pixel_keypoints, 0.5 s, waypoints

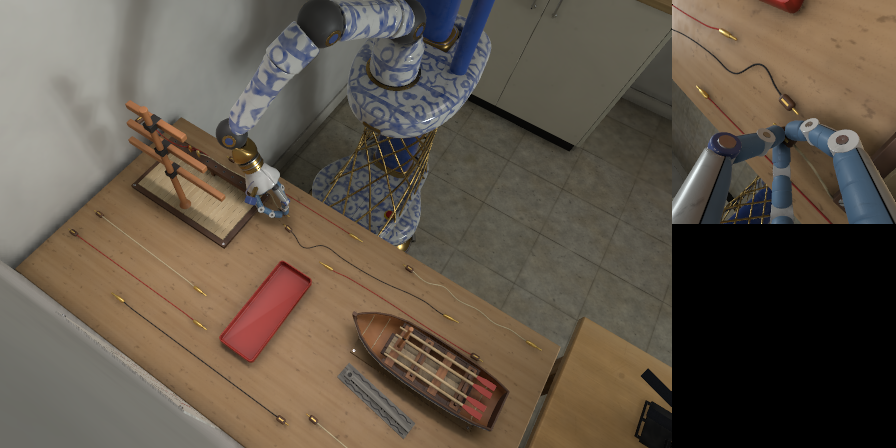R -143 -37 1266, 41 70 59, -69 -18 70, 5, tips 0 -8 145, 12 3 145, -11 4 145. Base. Camera 1152, 6 -47 -88

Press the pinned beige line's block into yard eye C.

R423426497448477499444476495t500509495i480495488m520494488
